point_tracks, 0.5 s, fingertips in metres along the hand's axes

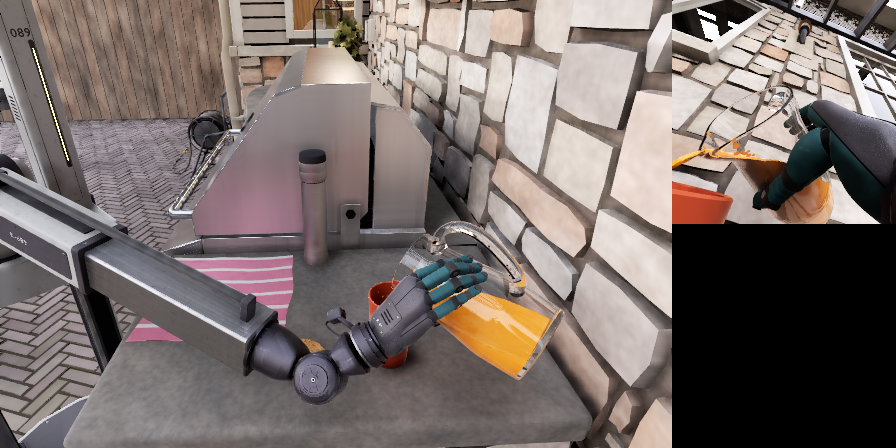R 175 94 607, 93 -11 35, 13 -79 -60, 93, tips 16 -16 121, 21 100 120, 4 99 123, -13 98 120, -28 94 102. Camera 564, -1 -89 -46
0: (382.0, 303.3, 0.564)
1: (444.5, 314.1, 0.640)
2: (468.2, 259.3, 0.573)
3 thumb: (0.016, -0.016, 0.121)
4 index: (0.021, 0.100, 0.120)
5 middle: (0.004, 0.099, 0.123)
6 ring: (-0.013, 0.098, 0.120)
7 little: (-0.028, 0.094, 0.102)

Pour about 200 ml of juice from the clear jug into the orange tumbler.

0: (379.3, 299.8, 0.565)
1: (446.3, 308.1, 0.634)
2: (462.2, 253.5, 0.576)
3 thumb: (0.017, 0.036, 0.120)
4 index: (0.021, 0.073, 0.123)
5 middle: (0.005, 0.080, 0.122)
6 ring: (-0.012, 0.095, 0.120)
7 little: (-0.028, 0.092, 0.103)
